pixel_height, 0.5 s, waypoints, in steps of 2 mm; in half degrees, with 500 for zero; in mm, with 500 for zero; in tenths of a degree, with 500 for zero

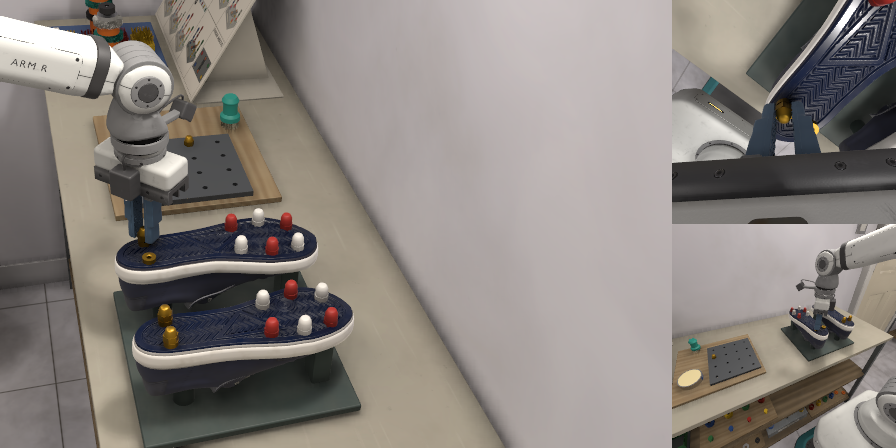R -184 725 921, 0 100 -1, 91 0 -42, 15. Base. Camera 1663, 6 60 80, 100 -10 0

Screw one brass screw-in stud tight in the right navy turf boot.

R144229469501557499485
